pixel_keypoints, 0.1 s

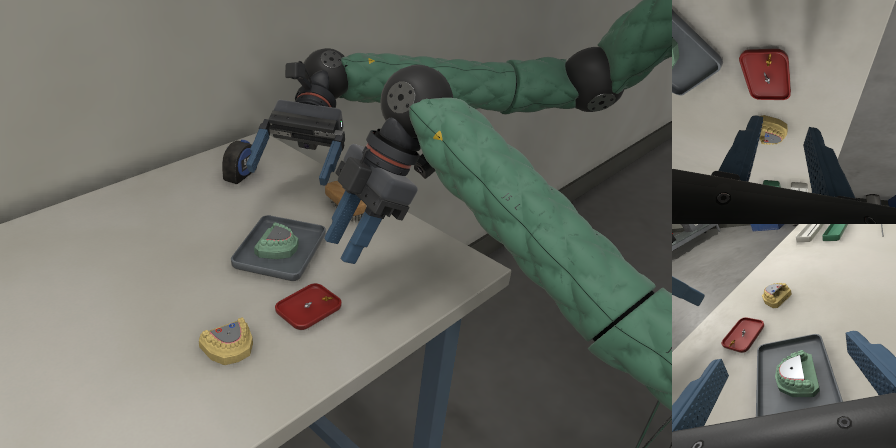R -75 -86 1030, -28 83 -48, -95 -19 23, 110. L 9 26 867, -43 84 32, 44 50 -75, 40. Camera 629, 2 -83 -56

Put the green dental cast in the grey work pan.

R474327501492421501415401500 L547410500
